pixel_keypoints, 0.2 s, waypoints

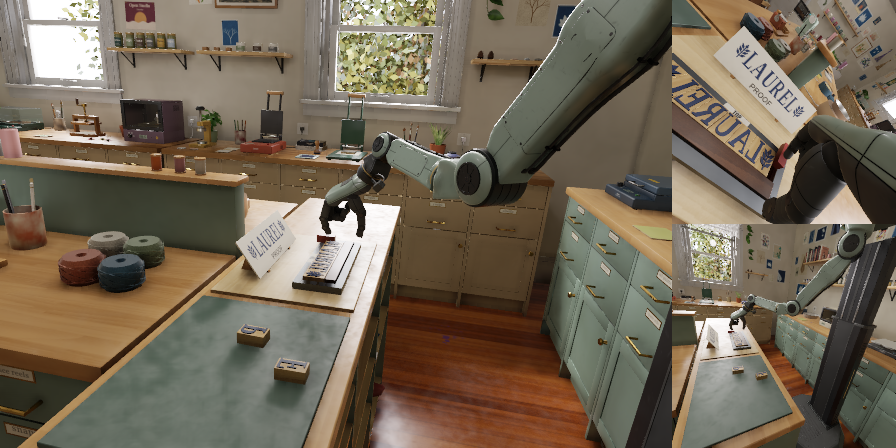R 20 18 1173, 5 87 48, -97 -7 24, 45, tips 20 11 149, 19 99 150, 8 53 90, -13 48 80. Base. Camera 1305, 4 -95 -31

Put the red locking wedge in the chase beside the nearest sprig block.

R501449503516510501490507503t500500500i500505500m500500500r500500500 B500500501
